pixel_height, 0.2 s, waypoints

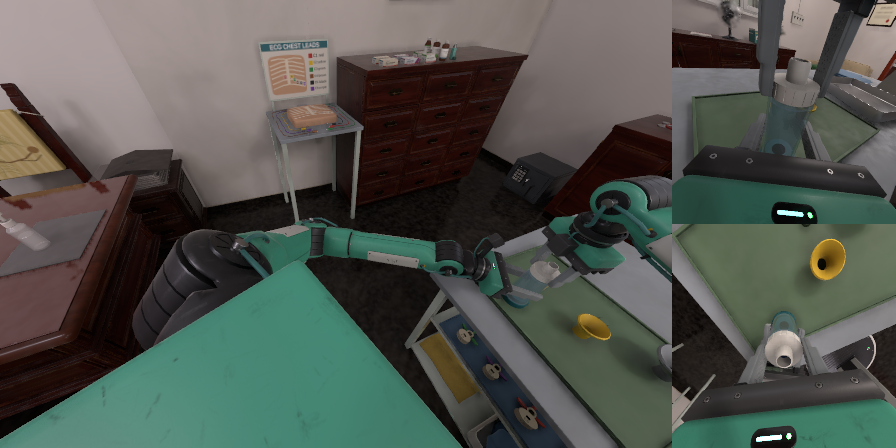R 478 438 283, 0 100 0, 5 0 -100, 50. L 479 501 283, 95 17 -27, -27 -1 -96, 51. Base. Camera 579, 0 71 70, 100 0 0

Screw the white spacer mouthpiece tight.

R545270140501543501493 L529284076499500500490
